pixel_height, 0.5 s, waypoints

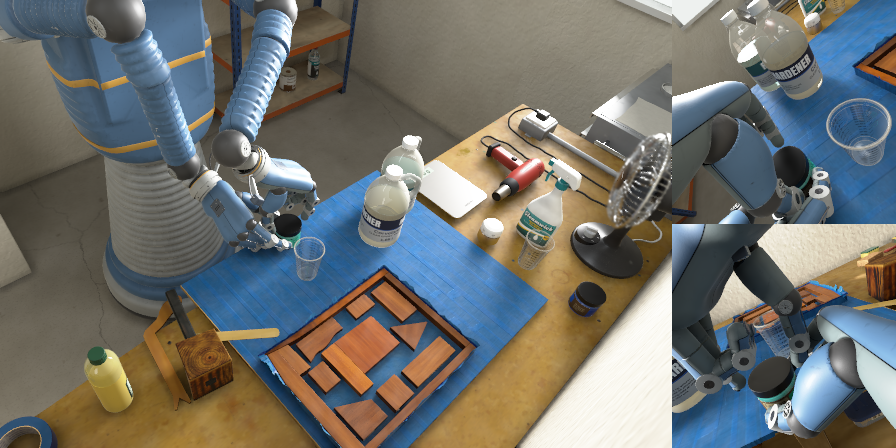R -32 1049 914, 80 58 13, 21 -7 -97, 38, tips 27 31 198, 26 117 200, 11 72 101, -19 69 90. L -17 1000 917, 0 100 0, -82 0 -57, 51, tips 27 -22 198, 26 -128 200, 11 -70 119, -18 -65 106. Camera 1090, 8 74 67, 99 -11 0

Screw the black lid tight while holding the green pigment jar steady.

R281232041500500500484t502538491i506465491m500500501r500499500 L287220089500499499495t500494500i501506500m500500500r500500500
